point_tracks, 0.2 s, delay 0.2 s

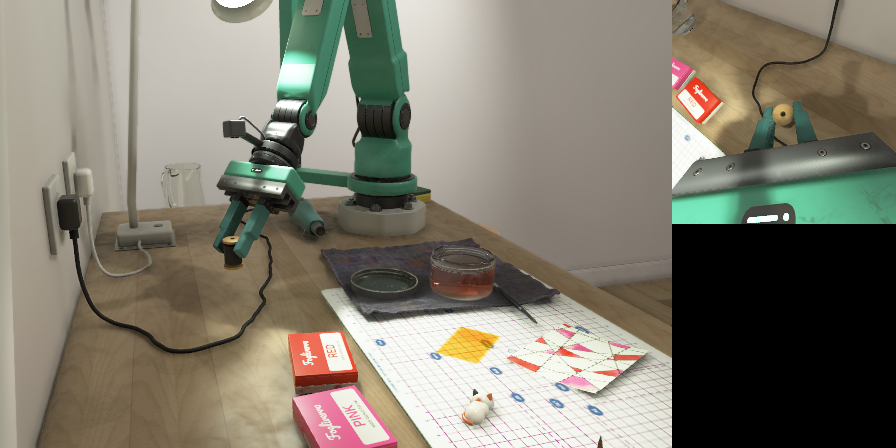R -140 28 814, -36 85 -39, -87 -15 48, 25. Camera 1051, 0 -96 -28
0: (267.3, 171.5, 0.861)
1: (244.7, 246.5, 0.803)
2: (218.4, 241.1, 0.825)

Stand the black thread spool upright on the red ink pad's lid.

0: (300.6, 176.8, 0.767)
1: (292.4, 263.0, 0.706)
2: (259.1, 259.1, 0.719)
